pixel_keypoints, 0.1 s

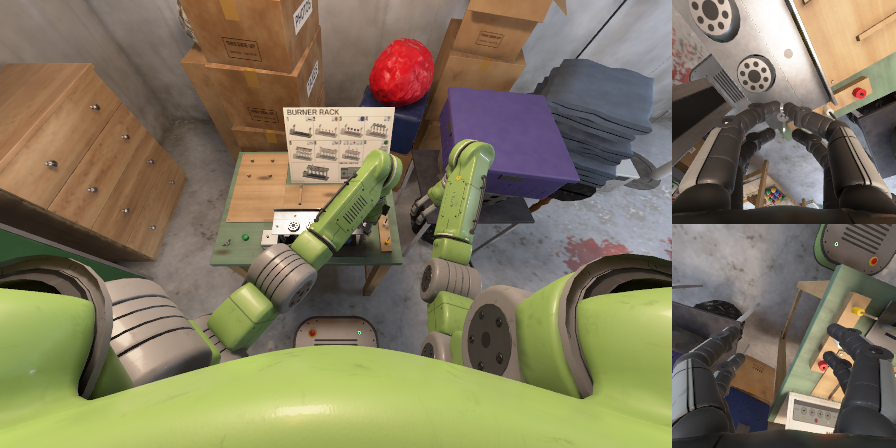R 325 -41 761, 0 47 88, -94 31 -16, 98, tips 18 -57 147, 18 56 147, -18 56 147, -18 -57 147. L 100 -1 724, 0 47 88, 54 -74 40, 0, tips 17 5 145, 18 -10 146, -18 -18 146, -18 18 146. Base. Head 0 62. Camera 797, 0 -47 -88

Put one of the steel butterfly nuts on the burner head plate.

R609449501609472501578490499t500500500i500500500m500500500r500500500 L535469498532497496527501501t500497498i500507497m500500500r500500500 B500500500
